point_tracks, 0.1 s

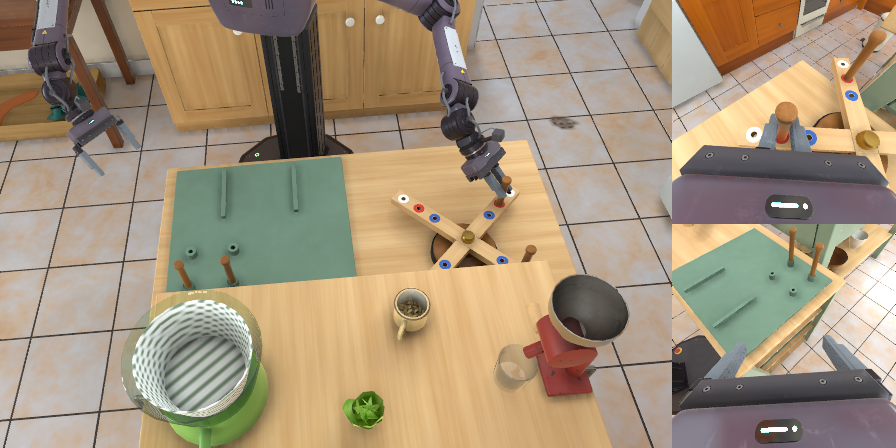R -560 -169 1462, 57 76 31, -58 64 -50, 110. L 427 -85 1444, 61 77 21, -66 63 -41, 16. Camera 1268, -3 -58 -82
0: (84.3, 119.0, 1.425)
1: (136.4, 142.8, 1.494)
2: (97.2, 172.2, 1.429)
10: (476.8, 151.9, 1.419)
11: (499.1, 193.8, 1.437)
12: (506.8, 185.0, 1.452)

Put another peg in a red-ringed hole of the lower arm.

0: (84.2, 118.5, 1.424)
1: (136.3, 142.4, 1.494)
2: (97.1, 171.7, 1.428)
10: (477.1, 151.2, 1.416)
11: (496.2, 196.6, 1.428)
12: (509.8, 181.3, 1.455)
